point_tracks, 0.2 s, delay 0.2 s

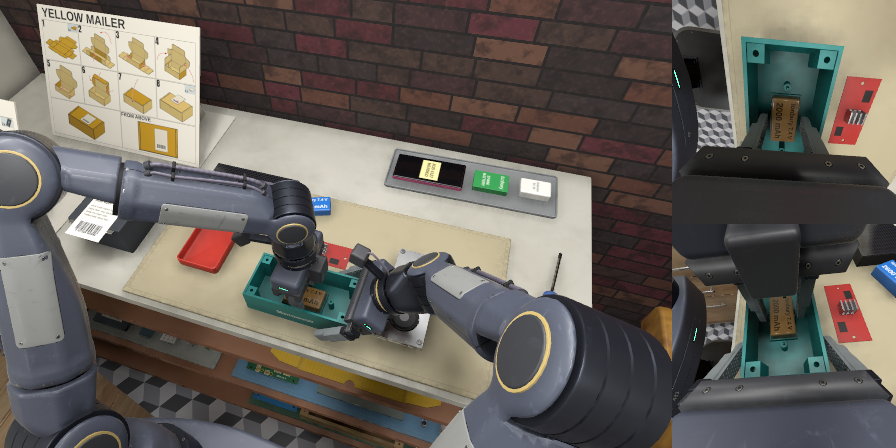R -3 140 795, -65 26 72, 33 -75 57, 110. L -56 121 800, 4 61 79, 33 -75 57, 46. Base. Camera 1542, -4 -61 -79
0: (383.2, 293.0, 0.709)
1: (320.5, 336.3, 0.758)
2: (345.2, 272.7, 0.832)
10: (296.0, 253.5, 0.705)
11: (309.8, 276.1, 0.819)
12: (295.9, 307.6, 0.781)
base: (0.000, 0.000, 0.000)

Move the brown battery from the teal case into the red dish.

0: (383.7, 292.6, 0.709)
1: (325.1, 325.3, 0.769)
2: (342.1, 281.3, 0.820)
10: (296.1, 255.2, 0.709)
11: (305.9, 286.7, 0.811)
12: (300.4, 299.0, 0.796)
